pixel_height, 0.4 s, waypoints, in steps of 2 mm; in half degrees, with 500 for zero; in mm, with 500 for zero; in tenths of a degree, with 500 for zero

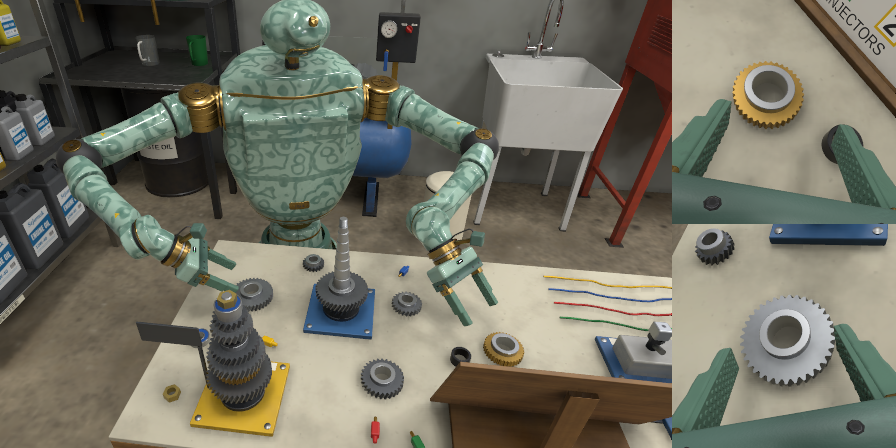R -229 680 771, 74 65 18, 24 0 -97, 75. L 306 673 667, 50 64 -58, -76 1 -65, 79. Base. Camera 1534, 1 57 82, 100 -1 0

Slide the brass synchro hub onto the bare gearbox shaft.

R230275427500500500500 L491317427500488500500
